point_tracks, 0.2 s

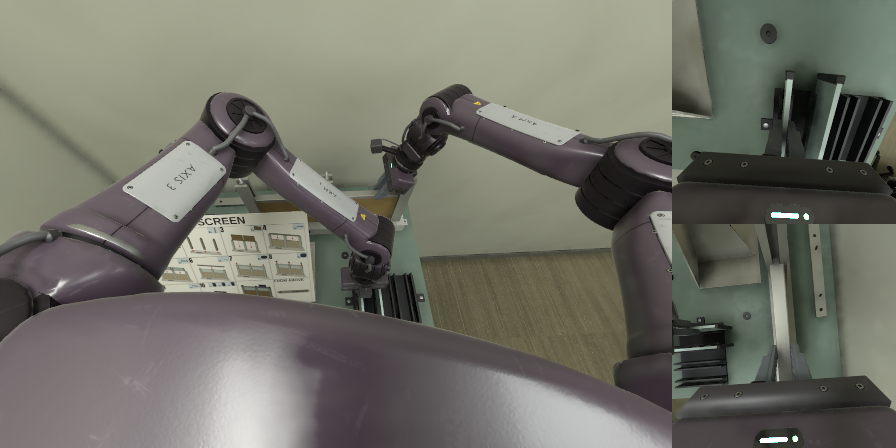R 119 -90 712, -36 46 81, -5 -88 48, 19. L 68 179 713, 0 48 88, 100 -5 2, 6. Base. Camera 771, 0 -48 -88
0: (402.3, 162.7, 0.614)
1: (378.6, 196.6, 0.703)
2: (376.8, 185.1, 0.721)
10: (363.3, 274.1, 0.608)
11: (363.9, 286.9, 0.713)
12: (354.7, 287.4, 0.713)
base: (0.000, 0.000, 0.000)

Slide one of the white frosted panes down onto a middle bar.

0: (402.0, 163.4, 0.616)
1: (377.9, 194.3, 0.709)
2: (377.0, 188.4, 0.718)
10: (363.3, 274.0, 0.608)
11: (362.9, 286.9, 0.713)
12: (355.8, 287.3, 0.713)
